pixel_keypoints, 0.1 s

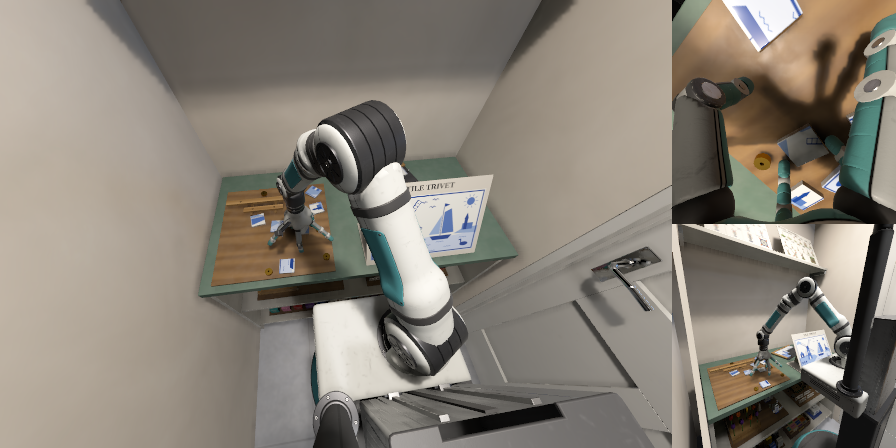R -133 44 866, 1 65 76, -9 -75 65, 115, tips 0 -65 147, 113 -37 129, 38 53 147, -39 54 146, -113 -37 129. Base. Head -8 56. Camera 778, 0 -56 -83

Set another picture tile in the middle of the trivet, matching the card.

R460485505464536509465499500t500507500i500500500m496494500r504493500l500500500 B500500500 E500500
